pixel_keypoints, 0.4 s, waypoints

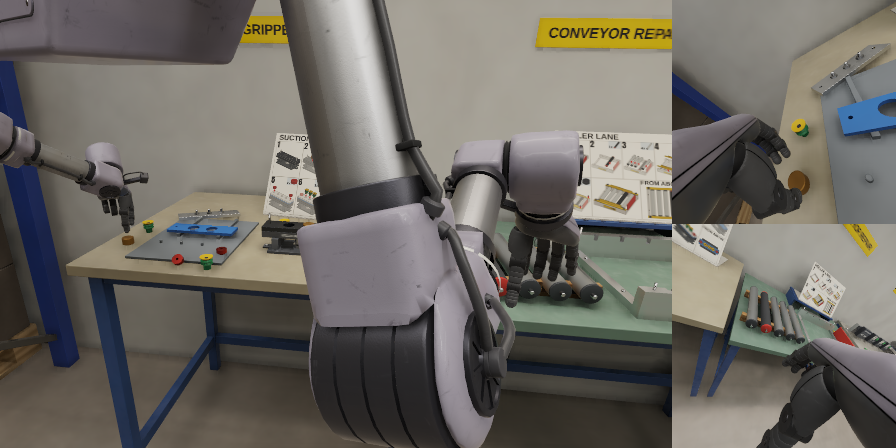R 279 89 603, -3 94 34, 60 -26 76, 96, tips 15 -12 123, 26 105 124, 5 106 125, -16 106 122, -40 102 103. L -580 1 1121, -1 94 33, 38 31 -87, 42, tips 15 -19 124, 23 -75 125, 5 -76 125, -11 -40 66, -27 -38 60. Base. Camera 444, 2 -94 -33

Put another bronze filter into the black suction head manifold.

R699473500t500500500i500500500m500500500r500500500l500500500 L283437500289505501290495500t500500500i500501500m500501500r500500499l500500500 B500500500
